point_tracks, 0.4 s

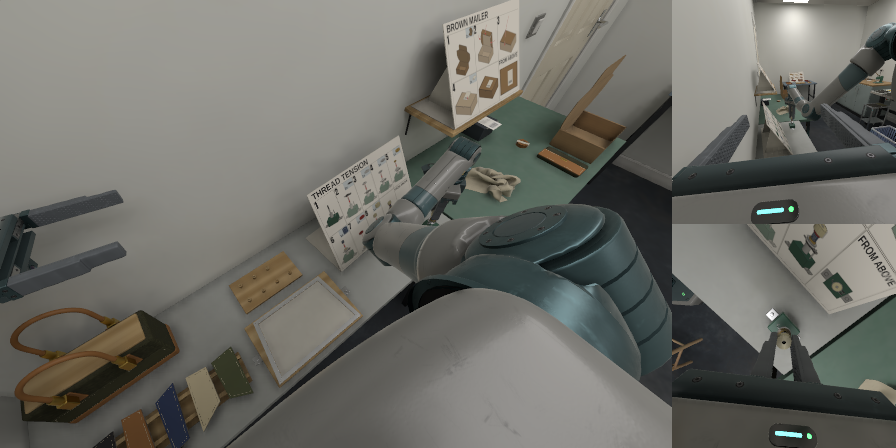R 350 -40 947, 0 60 80, 20 -78 59, 24. L -355 -3 429, 86 -36 36, 51 61 -61, 128. Camera 832, 0 -60 -80
0: (445.9, 187.5, 0.851)
1: (434.7, 216.5, 0.934)
2: (434.4, 207.0, 0.960)
10: (14.0, 251.3, 0.385)
11: (111.9, 252.9, 0.384)
12: (111.1, 195.8, 0.474)

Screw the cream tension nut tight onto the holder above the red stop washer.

0: (445.9, 187.7, 0.852)
1: (432.2, 212.6, 0.946)
2: (437.1, 211.1, 0.950)
10: (14.6, 251.0, 0.386)
11: (112.5, 252.6, 0.384)
12: (111.6, 195.5, 0.474)
